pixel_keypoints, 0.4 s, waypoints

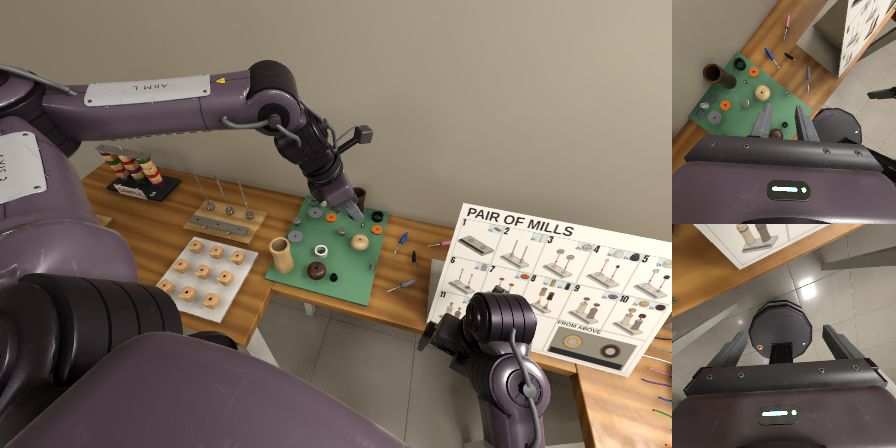R 223 265 547, 0 65 76, 84 41 -36, 110. L 37 -33 597, 43 48 76, 29 73 -62, 32. Base. Head 33 49. Camera 678, 0 -65 -76

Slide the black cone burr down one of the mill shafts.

R637672500583676500649735500 L477487668501550623504524619 B500500500
